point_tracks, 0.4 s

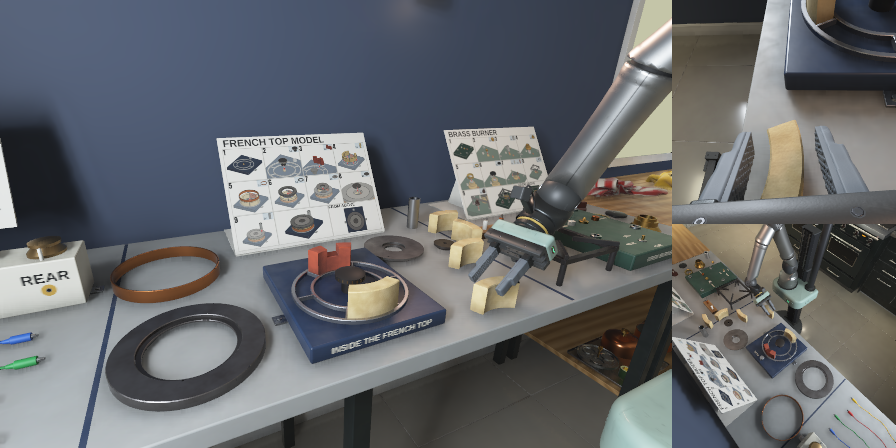R 276 103 652, -69 70 -19, -52 -29 80, 47. Base. Camera 1236, 1 -94 -34
0: (526.3, 233.2, 0.675)
1: (504.1, 288.1, 0.625)
2: (472.2, 272.5, 0.679)
base: (0.000, 0.000, 0.000)

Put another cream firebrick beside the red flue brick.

0: (525.9, 236.0, 0.676)
1: (503.5, 291.2, 0.627)
2: (471.8, 275.2, 0.681)
